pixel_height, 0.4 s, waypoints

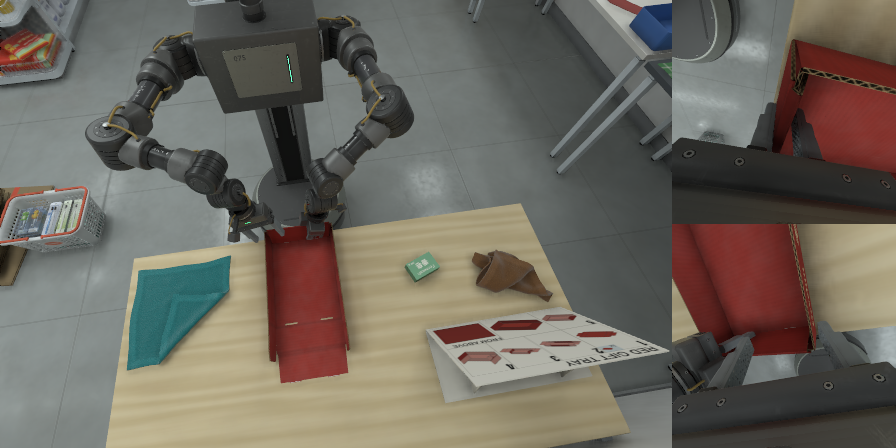R -226 872 410, 32 94 -12, -94 31 -11, 78. L -111 962 460, -25 97 -4, 14 0 -99, 20. Base. Camera 995, -2 89 45, 100 2 0

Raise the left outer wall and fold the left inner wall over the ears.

R267234123 L308232032501500500488 B500500500
